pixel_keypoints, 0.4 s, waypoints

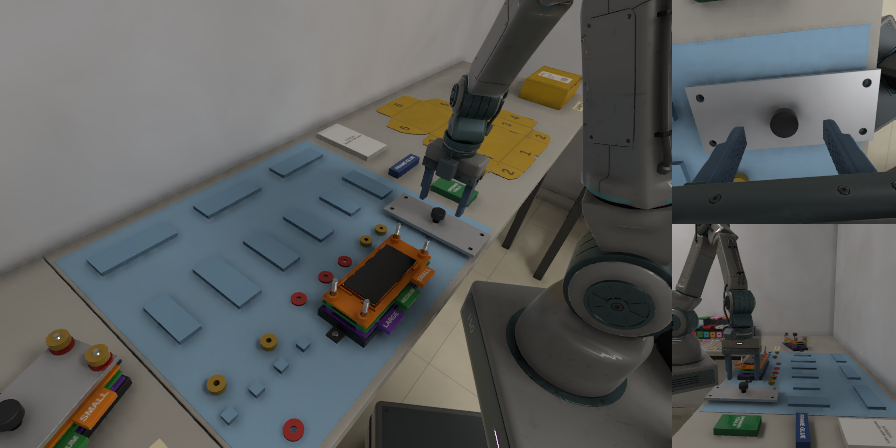R 221 -47 833, -9 77 64, 77 46 -44, 73. Base. Camera 543, 9 -77 -63

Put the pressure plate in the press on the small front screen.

R617409525587472515614492530
